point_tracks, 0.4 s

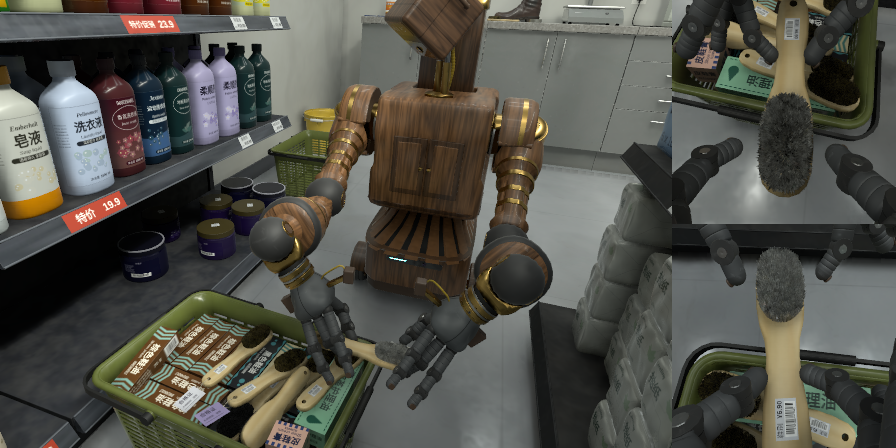R 22 214 779, 56 81 19, -23 37 -90, 23, tips 0 -21 143, 23 87 141, 0 19 146, -23 77 145. L 120 225 756, -66 61 45, 25 -39 89, 63, tips 0 41 145, 23 -102 130, 0 -40 146, -23 -102 129. Camera 880, 3 -90 -44
0: (309.1, 289.9, 0.756)
1: (349.6, 334.5, 0.799)
2: (344.7, 349.3, 0.760)
3: (0.000, -0.021, 0.143)
4: (0.023, 0.087, 0.141)
5: (0.000, 0.019, 0.146)
6: (-0.023, 0.077, 0.145)
10: (457.4, 316.9, 0.703)
11: (406.0, 337.3, 0.793)
12: (401.0, 368.5, 0.719)
13: (0.000, 0.041, 0.145)
14: (0.023, -0.102, 0.130)
15: (0.000, -0.040, 0.146)
16: (-0.023, -0.102, 0.129)

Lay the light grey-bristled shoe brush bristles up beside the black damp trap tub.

0: (291.9, 286.2, 0.768)
1: (331.9, 333.5, 0.801)
2: (327.7, 342.9, 0.776)
3: (0.000, 0.000, 0.135)
4: (0.023, 0.089, 0.140)
5: (0.000, -0.016, 0.128)
10: (484.4, 300.6, 0.696)
11: (427.7, 324.6, 0.783)
12: (429.2, 356.0, 0.707)
13: (0.000, 0.042, 0.145)
15: (0.000, -0.039, 0.146)
16: (-0.023, -0.103, 0.129)
